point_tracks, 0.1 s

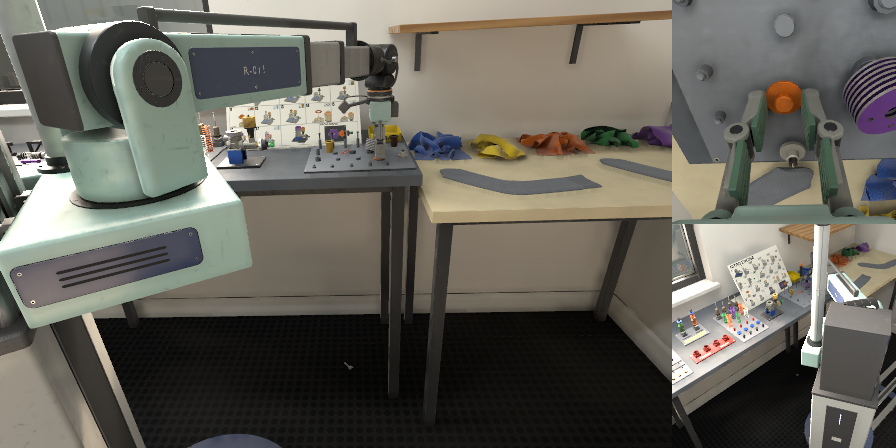R 117 -196 1041, 5 90 44, 3 -44 90, 29. Base. Camera 1161, -5 -90 -44
0: (378.6, 104.2, 0.989)
1: (379.2, 152.7, 1.019)
2: (378.0, 147.8, 1.063)
base: (0.000, 0.000, 0.000)

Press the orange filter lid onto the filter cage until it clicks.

0: (378.6, 105.6, 0.990)
1: (379.2, 154.0, 1.021)
2: (377.9, 149.1, 1.065)
